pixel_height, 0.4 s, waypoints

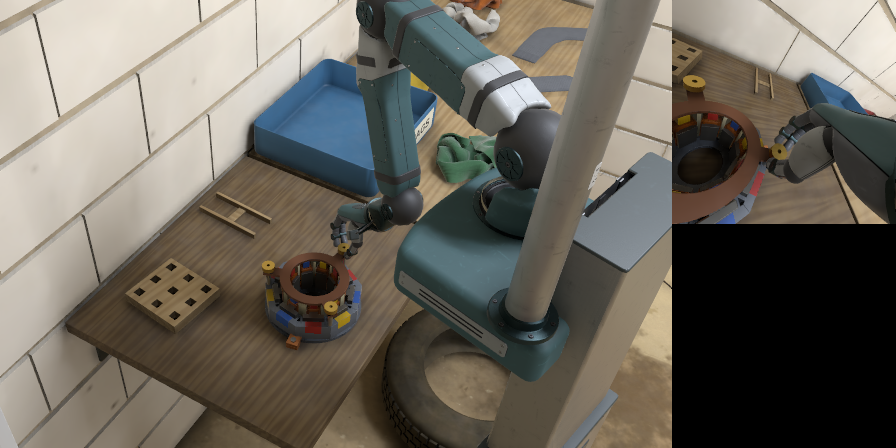R 73 1113 1116, -14 99 -4, -43 -2 90, 23, tips 18 28 123, 24 67 125, 6 67 124. Base. Camera 1214, 3 68 73, 100 -5 0

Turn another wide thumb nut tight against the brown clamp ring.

R343247101523449472499t500500500i500500500m500500500 B500500500
